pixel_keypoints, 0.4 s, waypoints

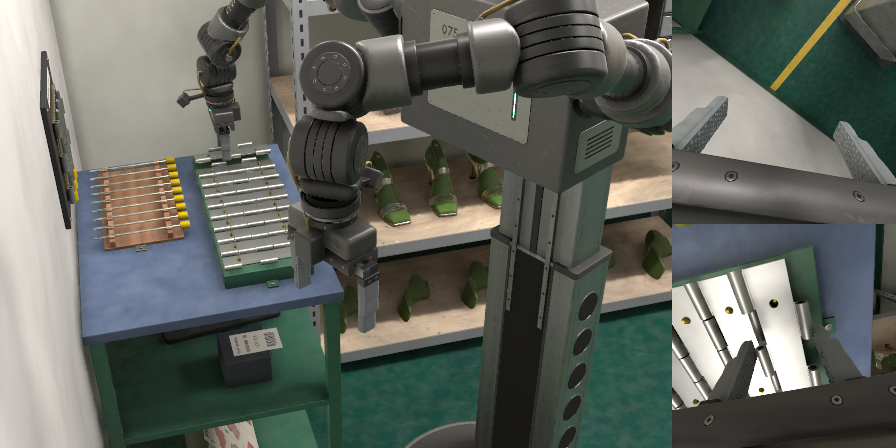R -270 -182 2224, 2 84 54, -26 -52 82, 60. L -3 92 1138, 2 84 54, 66 39 -64, 110. Base. Camera 1105, -2 -84 -54

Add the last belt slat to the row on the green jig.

R385324502391402503387382501 L494487500 B500500500
